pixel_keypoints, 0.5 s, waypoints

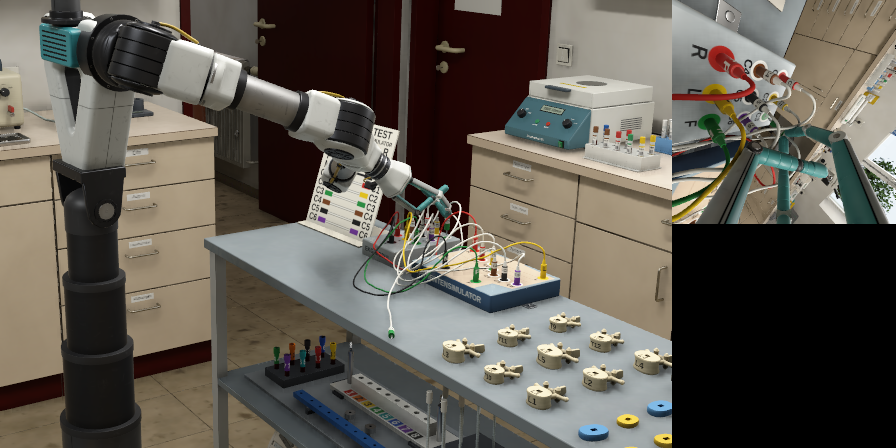R 252 -19 2435, 74 51 45, 56 -83 1, 33, tips 0 53 154, 7 4 198, -7 3 198. Base. Camera 763, 2 -96 -28

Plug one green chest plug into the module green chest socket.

R571453501603503501611483501t500500500i491499496m509498496 B500500500
